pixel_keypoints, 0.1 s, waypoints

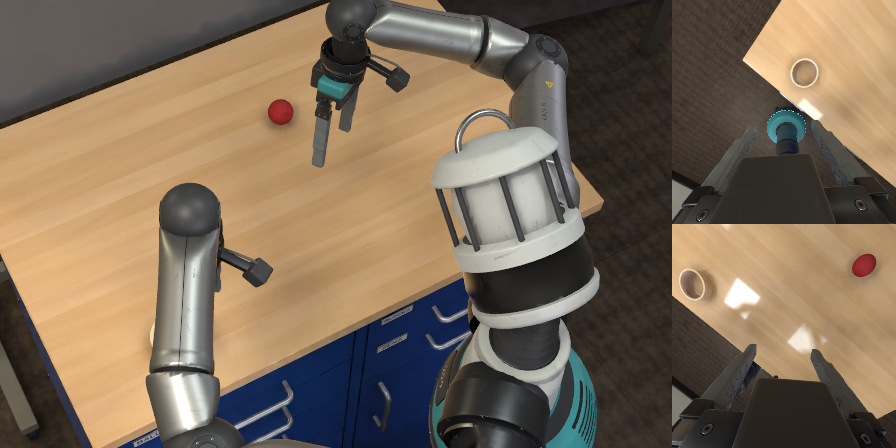R -6 -124 1671, -11 67 73, 44 -63 65, 80. L -171 114 1431, -4 55 83, 26 -80 54, 80. Camera 1521, 4 -55 -83

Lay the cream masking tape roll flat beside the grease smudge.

R464352518441468518472407517 L360559500
